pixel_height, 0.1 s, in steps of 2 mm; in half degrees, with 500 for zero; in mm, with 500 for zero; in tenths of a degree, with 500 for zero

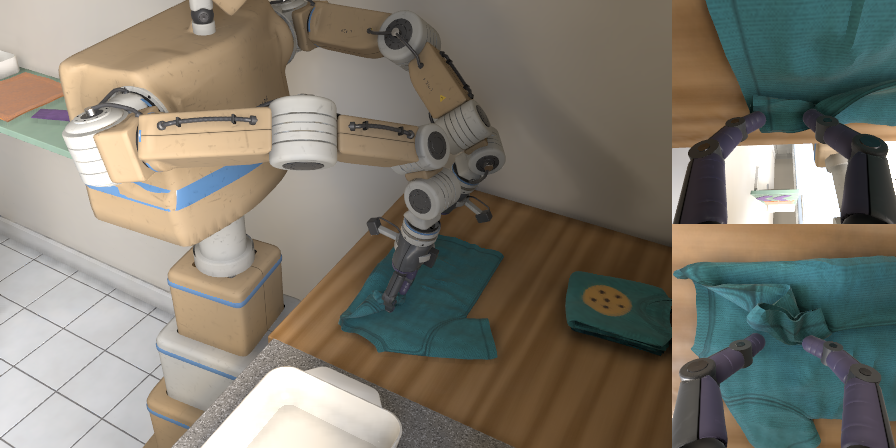R 107 785 879, -17 98 10, 51 0 86, 35, tips 0 -26 146, 0 25 146. L 172 789 1079, -37 90 22, -52 0 -86, 35, tips 0 26 146, 0 -25 147. Base. Camera 1720, 0 58 81, 100 0 0

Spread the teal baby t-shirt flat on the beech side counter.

R397295468500500499499t500500500i500500500 L422229466499500499501t500500500i500499500 B500500500
